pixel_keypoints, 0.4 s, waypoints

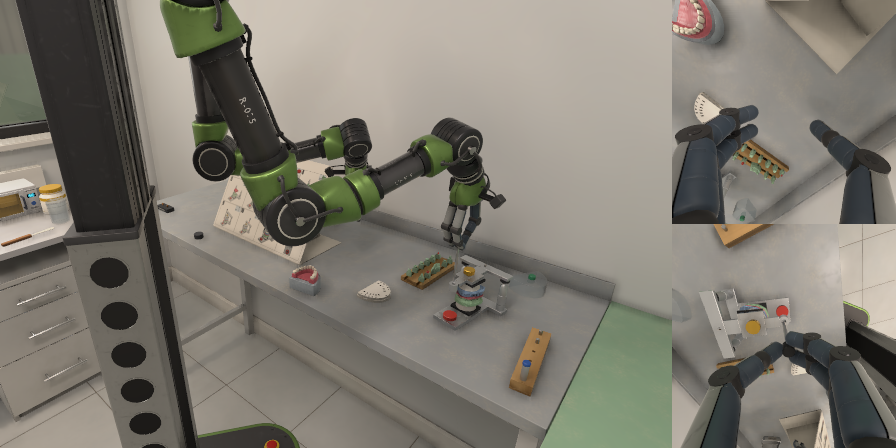R 271 36 956, -4 92 39, -78 21 -59, 3, tips 0 -9 145, 12 10 146, -12 12 146. L 54 -38 1243, 0 91 41, 10 -41 90, 56, tips 0 37 146, 12 -36 146, -12 -36 147. Base. Camera 639, 0 -91 -41

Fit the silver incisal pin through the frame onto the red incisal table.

R631449503625525501621528505t500505498i500495498m500496498 L519418500519470503517488497t500500500i500499500m500500500 B500500500
